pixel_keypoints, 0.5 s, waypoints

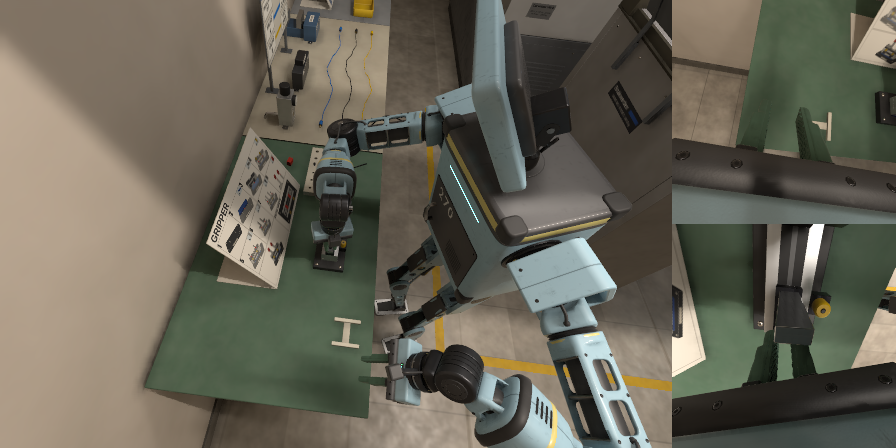R -17 68 989, -6 52 85, 98 -15 16, 15. L 66 312 693, -71 27 66, 17 -83 52, 30. Base. Camera 984, 6 -53 -85

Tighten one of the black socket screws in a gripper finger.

R495501500490538494497525505 L577718500531697500528734500 B500500500
